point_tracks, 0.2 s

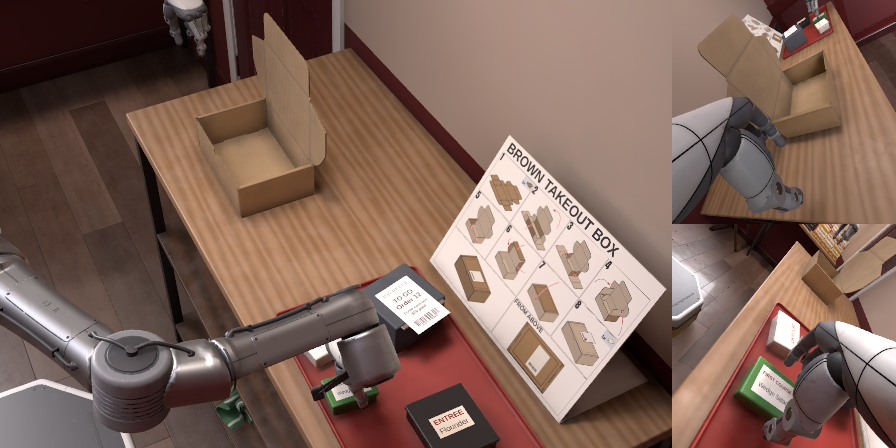R 22 263 1552, 13 67 73, -35 -66 67, 52, tips 11 4 134, 16 97 135, 6 47 81, -11 44 71. L -329 -401 2074, 5 74 67, -77 -40 50, 38, tips 12 -13 134, 16 -88 136, 6 -47 80, -11 -44 71. Base. Camera 1333, -1 -71 -70
0: (339.1, 338.7, 1.465)
1: (356.3, 396.7, 1.529)
2: (340.7, 363.8, 1.576)
3: (0.011, 0.004, 0.134)
4: (0.016, 0.097, 0.135)
5: (0.006, 0.047, 0.081)
6: (-0.011, 0.044, 0.071)
10: (179.5, -4.3, 1.993)
11: (179.3, 40.0, 2.089)
12: (197.2, 48.0, 2.060)
13: (0.012, -0.013, 0.134)
14: (0.016, -0.088, 0.136)
15: (0.006, -0.047, 0.080)
16: (-0.011, -0.044, 0.071)
base: (0.000, 0.000, 0.000)

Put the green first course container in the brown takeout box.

0: (338.4, 348.1, 1.482)
1: (354.9, 403.3, 1.548)
2: (341.2, 374.0, 1.591)
3: (0.012, 0.009, 0.134)
4: (0.016, 0.091, 0.135)
6: (-0.011, 0.043, 0.071)
10: (179.0, -4.5, 1.993)
11: (178.8, 39.9, 2.088)
12: (196.8, 47.9, 2.059)
13: (0.013, -0.013, 0.134)
14: (0.016, -0.089, 0.136)
